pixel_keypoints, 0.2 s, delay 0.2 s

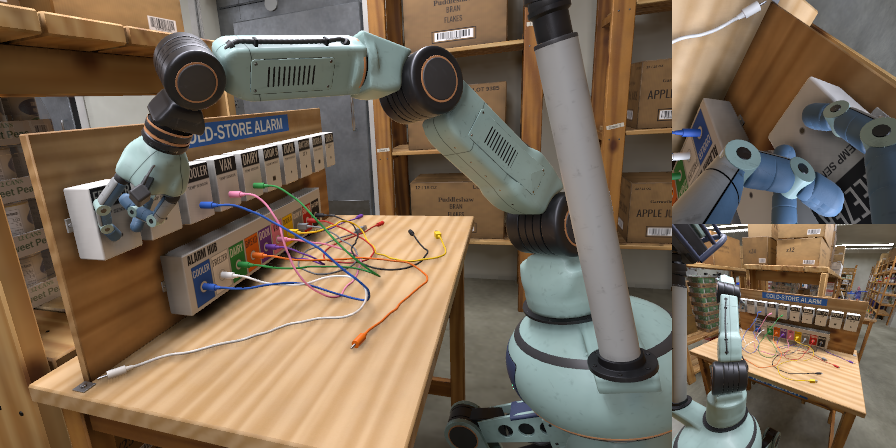R -294 11 642, -46 79 41, -82 -55 14, 34, tips 0 28 101, 20 12 147, -20 12 147. Base. Camera 371, -8 -96 -26

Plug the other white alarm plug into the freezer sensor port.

R327404501315524498286494495t500500501i499500500m500500500 B500500500
